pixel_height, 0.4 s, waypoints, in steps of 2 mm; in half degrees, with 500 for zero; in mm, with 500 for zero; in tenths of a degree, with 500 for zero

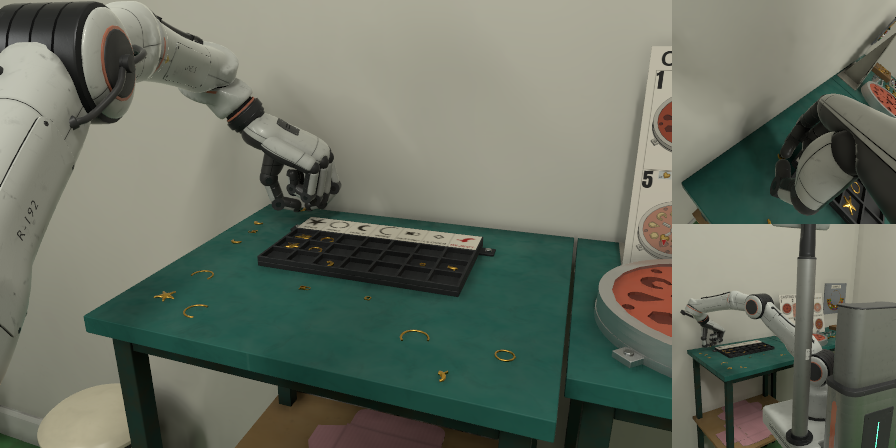R -65 331 979, 1 99 12, 100 -1 -4, 0, tips 24 52 155, 26 78 156, 9 63 92, -15 60 82, -31 59 74. Base. Camera 1198, -1 34 94, 100 2 0

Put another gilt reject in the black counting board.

R385226434498479500500t501504498i500497498m500500500r500500500l501500500 B500500500
